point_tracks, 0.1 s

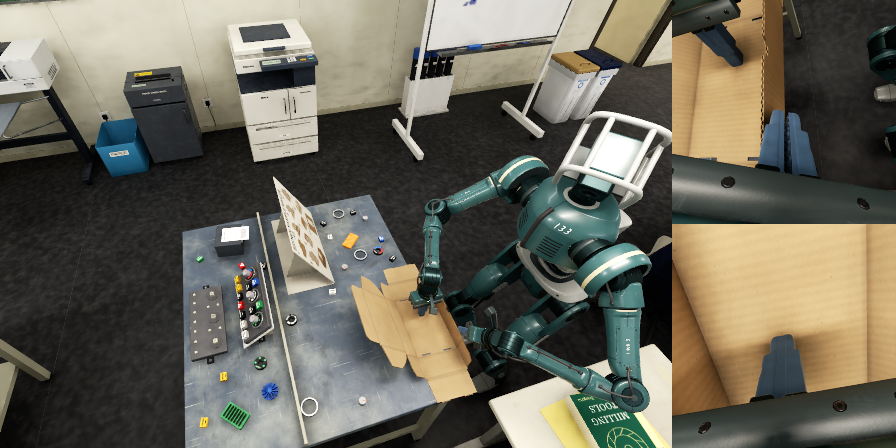R 325 337 1374, 0 74 67, -96 18 -21, 0. L 445 373 1271, -36 8 93, 90 27 33, 3. Base. Camera 2009, 1 -68 -73
0: (425.9, 292.2, 1.294)
1: (422.8, 311.0, 1.376)
2: (418.0, 312.2, 1.372)
10: (487.1, 336.3, 1.160)
11: (464.0, 329.5, 1.275)
12: (458.9, 328.4, 1.268)
base: (0.000, 0.000, 0.000)

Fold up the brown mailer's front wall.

0: (425.3, 293.7, 1.305)
1: (422.8, 312.1, 1.387)
2: (418.0, 313.3, 1.383)
10: (498.0, 343.4, 1.155)
11: (480.3, 333.9, 1.278)
12: (465.9, 333.6, 1.260)
